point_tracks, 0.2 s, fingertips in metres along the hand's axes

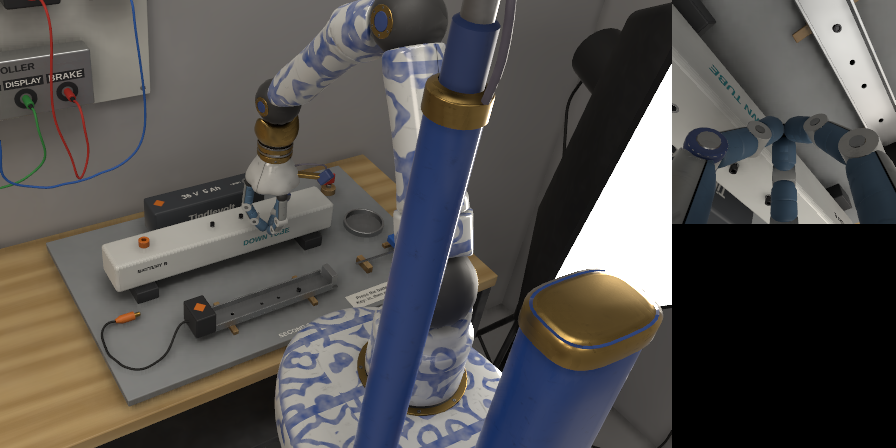R -119 1 1362, -11 78 62, -51 49 -71, 3, tips 0 -9 146, 8 5 146, -8 5 147. Base. Camera 1797, 11 -78 -61
0: (272.5, 168.0, 1.288)
1: (271.9, 220.2, 1.370)
2: (264.6, 226.4, 1.354)
3 thumb: (0.000, -0.009, 0.146)
4 index: (0.008, 0.005, 0.146)
5 middle: (-0.008, 0.005, 0.147)
base: (0.000, 0.000, 0.000)

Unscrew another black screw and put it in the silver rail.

0: (278.2, 184.4, 1.268)
1: (278.5, 238.2, 1.347)
2: (269.3, 242.1, 1.336)
3 thumb: (0.000, -0.004, 0.144)
4 index: (0.001, 0.002, 0.142)
5 middle: (-0.002, 0.002, 0.143)
